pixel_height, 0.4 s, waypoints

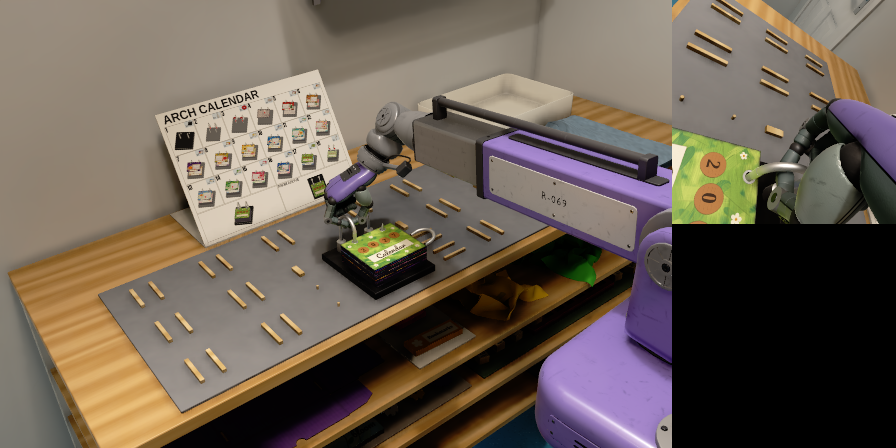R -21 699 1156, 0 100 0, -97 0 -23, 0, tips 17 41 103, 20 52 102, 7 32 71, -8 29 65, -17 31 57. Base. Camera 785, -3 51 86, 100 6 0

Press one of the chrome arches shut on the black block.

R346231080499500500501t501501499i500499499m500501507r500500504l500500506 B500500500
